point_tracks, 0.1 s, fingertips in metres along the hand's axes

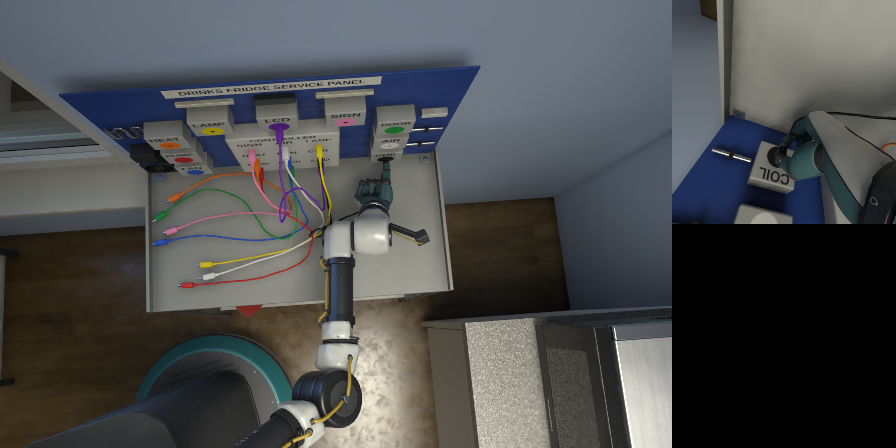R 113 -124 1220, 20 -93 32, -13 29 95, 0, tips 14 40 123, 16 60 126, 7 45 63, -10 42 56, -22 42 51. Base. Camera 1270, 0 -18 -98
0: (375.5, 217.3, 1.183)
1: (386.2, 166.2, 1.211)
2: (384.2, 169.7, 1.230)
3 thumb: (0.014, 0.040, 0.123)
4 index: (0.016, 0.060, 0.126)
5 middle: (0.007, 0.045, 0.063)
6 ring: (-0.010, 0.042, 0.056)
7 little: (-0.022, 0.042, 0.051)
base: (0.000, 0.000, 0.000)

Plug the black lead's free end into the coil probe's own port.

0: (374.5, 213.6, 1.184)
1: (385.0, 162.5, 1.211)
2: (383.1, 166.0, 1.230)
3 thumb: (0.021, 0.079, 0.100)
4 index: (0.025, 0.016, 0.099)
base: (0.000, 0.000, -0.001)
